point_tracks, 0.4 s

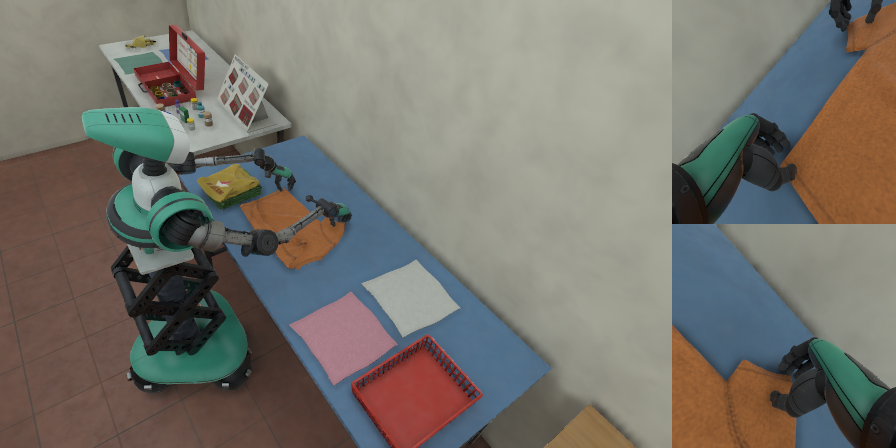R 5 -13 1961, -1 64 76, 59 -62 52, 33, tips 15 23 124, 21 71 126, 4 71 125, -12 71 122, -28 73 109. L -247 -173 2097, -3 70 71, -96 18 -22, 26, tips 15 -27 124, 21 -68 126, 4 -69 126, -13 -70 122, -28 -72 109. Base. Camera 1395, 7 -71 -70
0: (336.4, 202.1, 1.869)
1: (332.7, 223.6, 1.947)
2: (339.6, 216.5, 1.975)
3: (0.015, 0.023, 0.124)
4: (0.021, 0.071, 0.126)
5: (0.004, 0.071, 0.125)
6: (-0.012, 0.071, 0.122)
7: (-0.028, 0.073, 0.109)
10: (282.9, 167.8, 2.012)
11: (279.5, 188.1, 2.092)
12: (288.8, 186.6, 2.102)
13: (0.015, -0.027, 0.124)
14: (0.021, -0.068, 0.126)
15: (0.004, -0.069, 0.126)
16: (-0.013, -0.070, 0.122)
17: (-0.028, -0.072, 0.109)
base: (0.000, 0.000, 0.000)

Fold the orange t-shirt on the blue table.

0: (336.3, 203.0, 1.874)
1: (331.9, 225.3, 1.947)
2: (338.4, 218.3, 1.977)
3: (0.015, 0.023, 0.125)
6: (-0.012, 0.070, 0.121)
10: (282.8, 169.4, 2.019)
11: (278.3, 189.6, 2.098)
12: (288.5, 188.2, 2.110)
13: (0.015, -0.024, 0.124)
14: (0.021, -0.069, 0.126)
